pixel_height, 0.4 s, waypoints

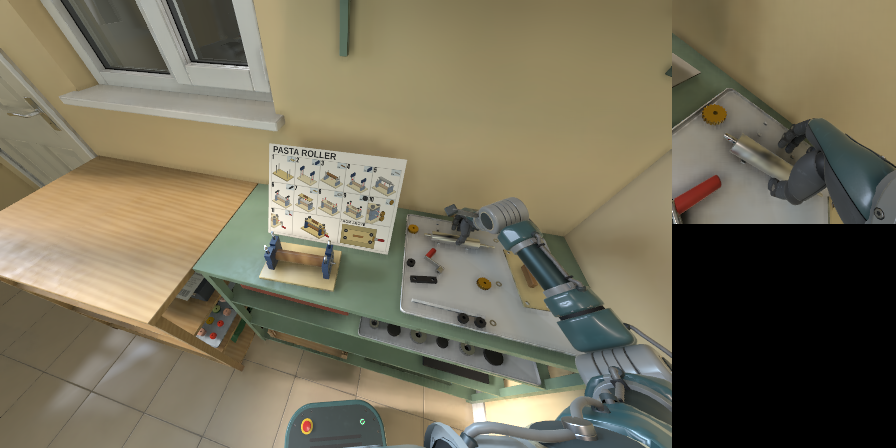R 393 568 455, 1 100 -1, 27 1 96, 46, tips 15 16 124, 24 77 125, 6 77 126, -10 40 66, -21 39 59. Base. Head -3 48. Camera 621, 0 75 66, 100 0 0

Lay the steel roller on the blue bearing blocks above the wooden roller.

R452239021500501500468t500514500i500485500m500485500r500500500l500500500 B500500500
